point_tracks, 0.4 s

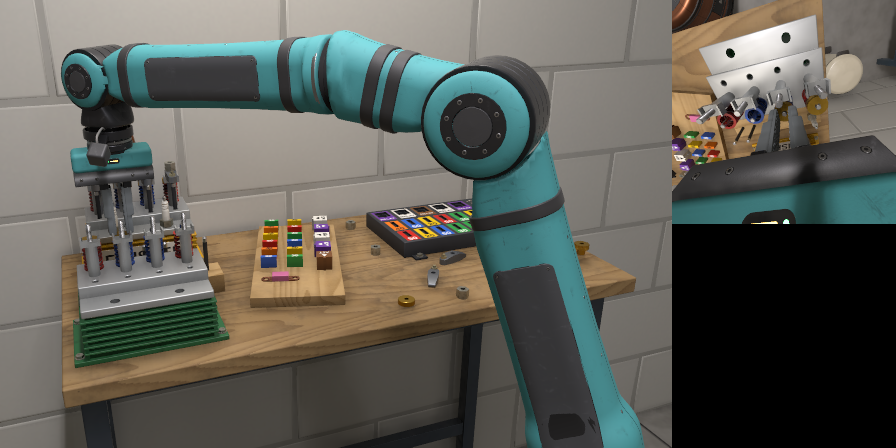R -329 2 1034, 1 94 35, -93 14 -33, 13. Base. Camera 531, 0 -94 -35
0: (109.5, 147.4, 0.992)
1: (130.9, 222.6, 1.040)
2: (108.2, 225.6, 1.029)
base: (0.000, 0.000, 0.000)

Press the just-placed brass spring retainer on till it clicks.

0: (110.5, 154.6, 0.996)
1: (131.6, 229.3, 1.043)
2: (109.0, 232.3, 1.032)
